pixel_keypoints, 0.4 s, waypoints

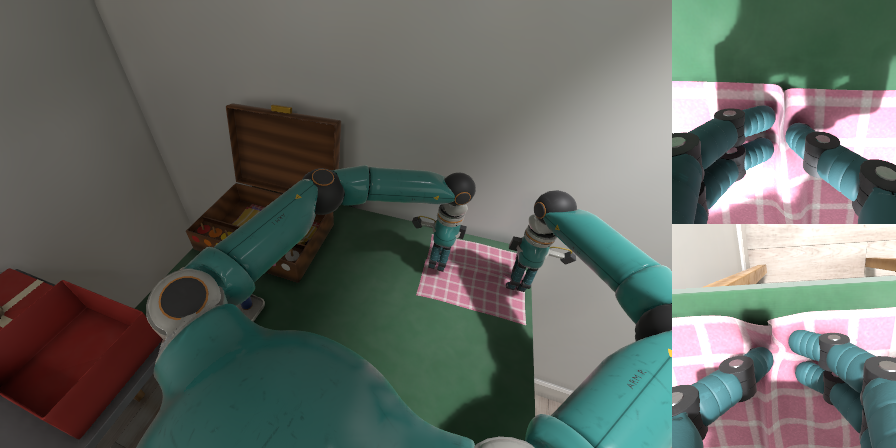R 447 139 837, 3 73 68, -38 64 -67, 11, tips 0 -16 146, 12 11 147, -12 15 147. L 270 97 891, 2 74 68, 39 -63 67, 6, tips 0 10 146, 12 -14 147, -12 -14 147. Base. Camera 1479, -3 -73 -68

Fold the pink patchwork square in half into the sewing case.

R695535505677578501677589507t500502498i500493500m500497498 L609505505600550502599557508t500492500i500509500m500508500 B500500500
